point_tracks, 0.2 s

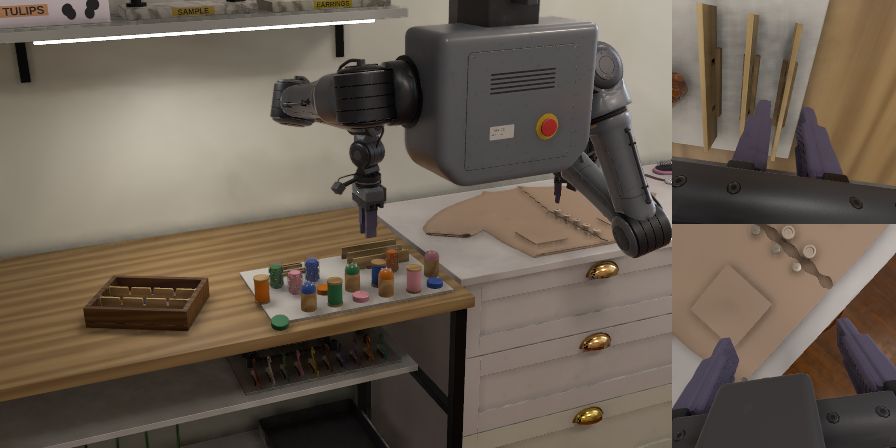R 619 -66 2056, 17 66 73, 95 8 -29, 94. L 83 17 2080, 3 94 34, -35 -31 88, 26. Camera 812, -2 -94 -35
0: (580.9, 163.1, 1.969)
1: (555.2, 195.4, 2.073)
2: (601.8, 198.5, 2.039)
10: (366.5, 185.1, 2.039)
11: (363.7, 226.8, 2.100)
12: (370.6, 232.5, 2.060)

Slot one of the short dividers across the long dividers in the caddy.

0: (580.8, 163.1, 1.968)
1: (555.1, 195.3, 2.073)
2: (601.7, 198.6, 2.039)
10: (366.7, 188.1, 2.042)
11: (363.9, 229.6, 2.103)
12: (370.8, 235.4, 2.063)
